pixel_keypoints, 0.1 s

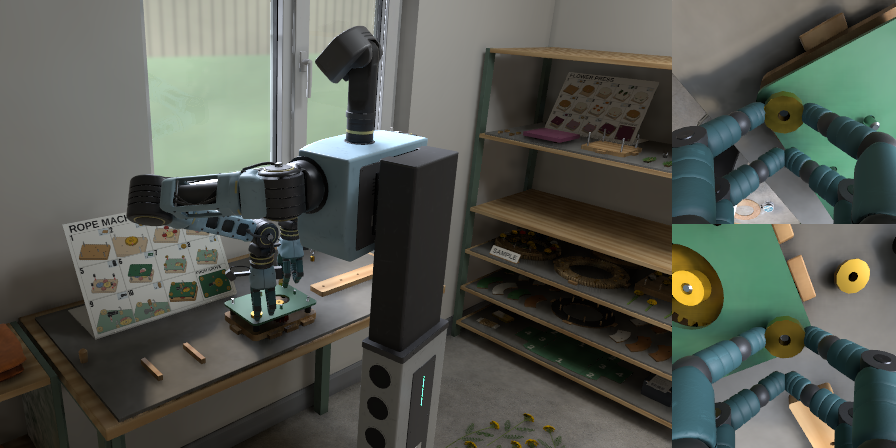R -133 161 1713, -4 94 34, -31 -34 89, 21, tips 18 -18 130, 19 19 131, -19 6 126, -19 -5 126. L -186 225 1526, -1 93 36, -22 -35 91, 21, tips 18 19 130, 19 -19 131, -19 -5 126, -19 6 126. Base. Camera 820, 4 -94 -34

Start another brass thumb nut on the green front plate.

R454526494451587497455582490t500517494i500469485m500487493r500513493 L425569495428629489424636498t500481493i500529486m500513493r500487493
